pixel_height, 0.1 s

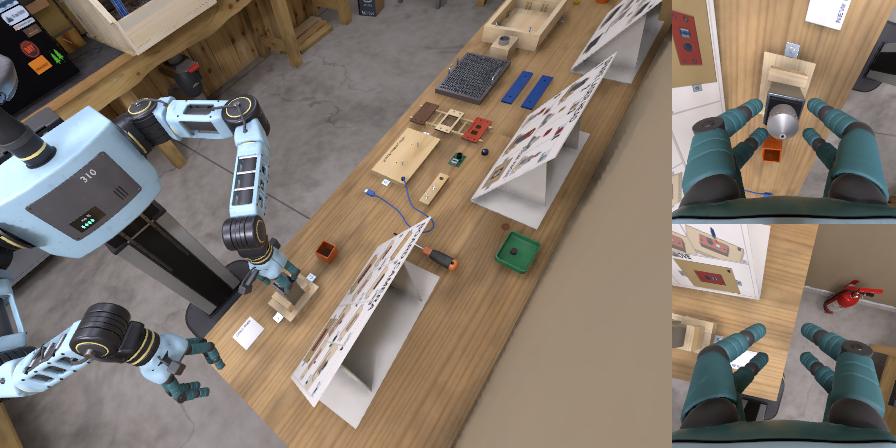R -389 667 115, 38 91 -17, -42 0 -91, 36, tips 19 -26 131, 19 26 131, -19 26 131, -19 -26 131. L -276 733 344, 0 100 0, -89 0 45, 45, tips 20 32 132, 19 -30 132, -19 -27 131, -19 30 132. Base. Camera 861, -15 82 55, 98 18 0

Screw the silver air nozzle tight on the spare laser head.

R206375193500500500501t500500499i500500499m500500500r500499500 L280278127500499500525t498510499i500487499m500482499r500511499 B500500500
